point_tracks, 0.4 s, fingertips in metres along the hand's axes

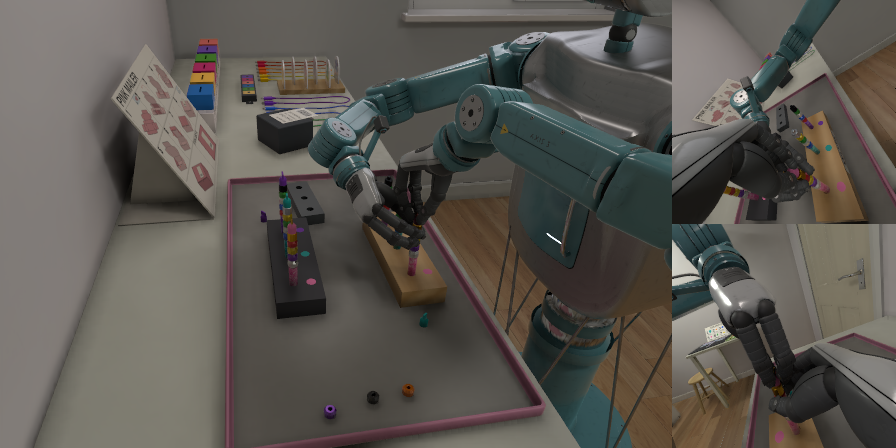R 128 14 781, 81 58 6, -30 51 -81, 7, tips 15 36 124, 23 57 124, 7 60 125. L 128 -16 758, -4 84 54, 59 46 -66, 1, tips 13 -38 124, 24 -54 125, 6 -54 125. Base. Camera 547, 3 -84 -54
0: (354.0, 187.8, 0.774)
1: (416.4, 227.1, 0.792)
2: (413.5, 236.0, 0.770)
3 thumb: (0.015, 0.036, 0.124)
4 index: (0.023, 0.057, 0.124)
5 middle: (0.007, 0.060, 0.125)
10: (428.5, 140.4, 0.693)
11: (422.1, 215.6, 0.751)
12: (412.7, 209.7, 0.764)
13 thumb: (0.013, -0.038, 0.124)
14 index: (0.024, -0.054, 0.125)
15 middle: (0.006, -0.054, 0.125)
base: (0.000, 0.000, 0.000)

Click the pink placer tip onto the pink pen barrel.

0: (353.3, 188.3, 0.773)
1: (415.5, 228.7, 0.788)
2: (413.4, 235.2, 0.772)
3 thumb: (0.017, 0.056, 0.117)
4 index: (0.023, 0.052, 0.123)
5 middle: (0.006, 0.049, 0.120)
10: (427.2, 150.4, 0.700)
11: (422.0, 224.2, 0.757)
12: (413.0, 218.6, 0.771)
13 thumb: (0.017, -0.057, 0.117)
14 index: (0.022, -0.046, 0.122)
15 middle: (0.005, -0.046, 0.121)
